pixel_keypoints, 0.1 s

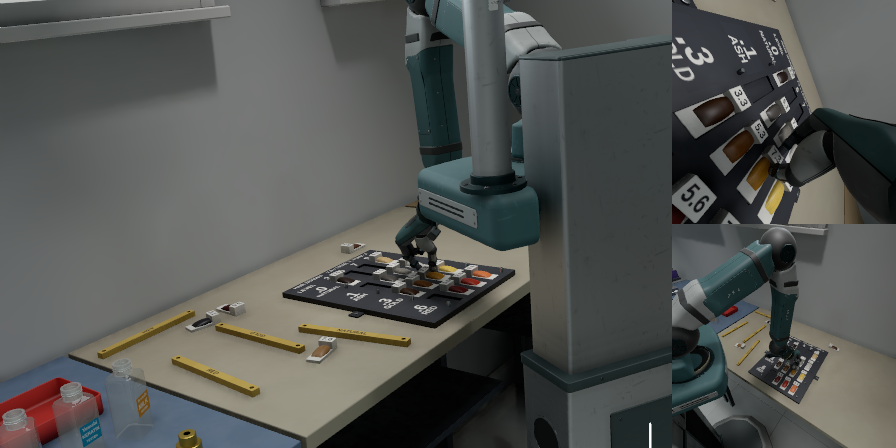R 188 90 1684, 37 79 49, -80 0 60, 6, tips 14 31 124, 16 60 125, 7 44 65. Base. Camera 582, -11 -96 -26

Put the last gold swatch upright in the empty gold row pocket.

R570498500592564502583563500t502505498i501495498m500500500 B500500500
